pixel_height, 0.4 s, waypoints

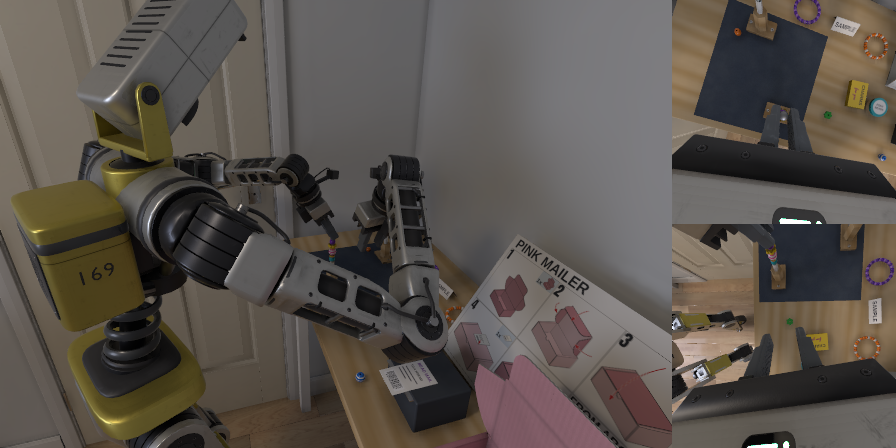R 78 424 783, -20 91 37, 88 0 48, 33. L -9 482 941, 44 88 18, 37 0 -93, 12. Base. Camera 648, 0 44 90, 100 0 0

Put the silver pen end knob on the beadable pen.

R370242224 L331233165496500510514 B500500500
